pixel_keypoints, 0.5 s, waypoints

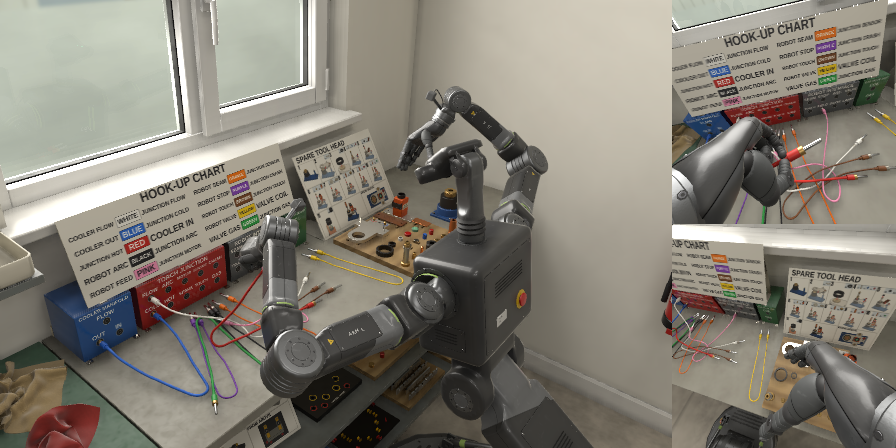R 239 -179 1715, -16 97 -16, -71 0 70, 96, tips 15 -12 123, 21 106 124, 4 106 125, -13 107 122, -28 104 102. L -165 104 1417, 20 63 75, 86 25 -44, 0, tips 18 -37 106, 19 -53 108, 7 -45 62, -10 -43 56, -22 -42 51. Base. Camera 974, 2 -88 -47

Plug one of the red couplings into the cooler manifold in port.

Rt500500500 L368535440382578451374578445t504474481i506524479m500500500r500500500l500500500 B500500500
